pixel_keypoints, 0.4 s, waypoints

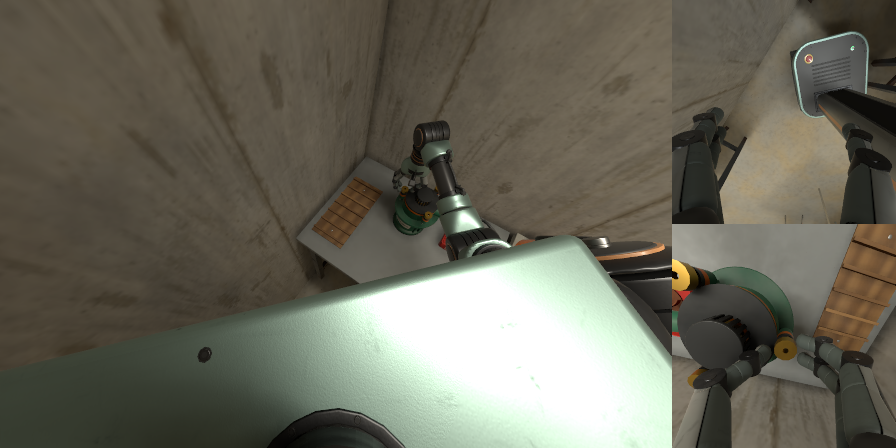R 252 -131 802, 1 44 90, -95 -27 14, 28, tips 0 -23 145, 12 22 146, -12 22 147. L -272 450 686, 0 44 90, 100 4 -2, 126, tips 0 75 146, 12 -74 147, -12 -74 147. Base. Camera 867, 0 -44 -90

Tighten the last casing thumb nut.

R579410500574438513562450486t500500500i500500500m500499499 L394728500t500500500i500500500m500500500 B500500500
